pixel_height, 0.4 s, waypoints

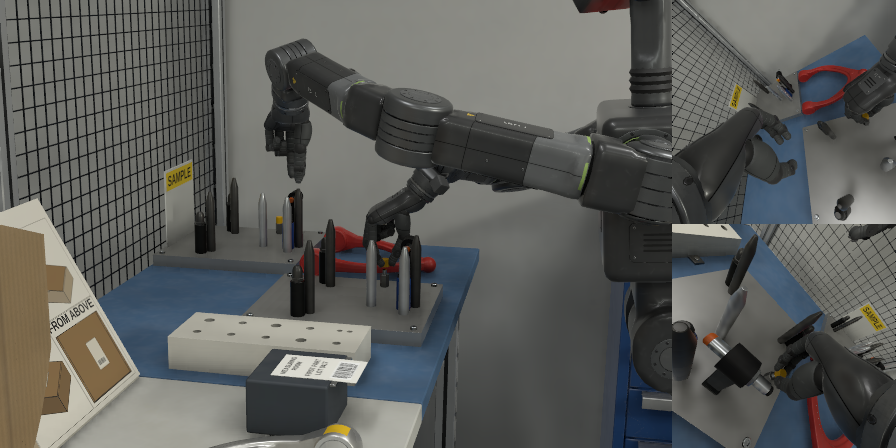R 95 485 1773, -3 100 6, -100 -4 6, 4, tips 14 36 124, 23 56 125, 6 56 126, -10 43 56, -22 42 51. L -66 310 1706, 0 100 0, 12 0 -99, 32, tips 15 -23 124, 24 -70 126, 6 -71 125, -10 -40 66, -21 -39 59. Base. Camera 562, 0 23 97, 100 0 0

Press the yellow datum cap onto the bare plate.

R385262069500500500496t500522491i498490496m500488494r500499500l500500500 L297171252500500500499t500500500i500500500m500500500r500500500l500500499 B500500500
